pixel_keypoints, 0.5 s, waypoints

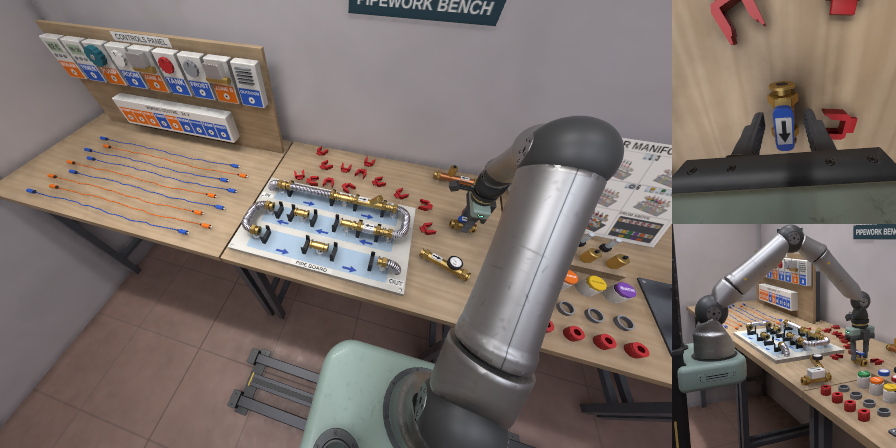R 428 -4 838, 1 59 81, 25 -78 57, 46. Base. Camera 707, 0 -59 -81

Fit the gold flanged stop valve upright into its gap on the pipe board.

R642464508626508510626489503 B500499500
